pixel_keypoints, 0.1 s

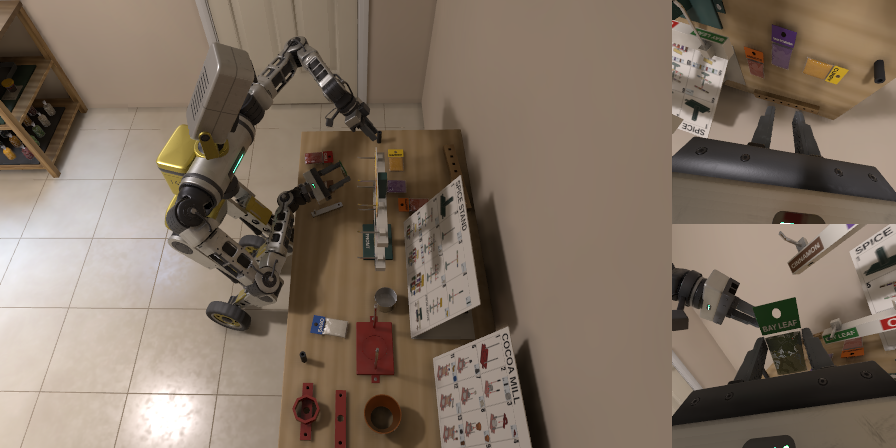R 22 -173 1580, 87 -49 1, 47 85 -25, 49. L 127 -305 1606, 64 56 52, 11 -74 67, 26. Base. Camera 1402, -4 -54 -84

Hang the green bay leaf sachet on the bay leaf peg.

R474444508505415507511438505 L514328500 B500500500
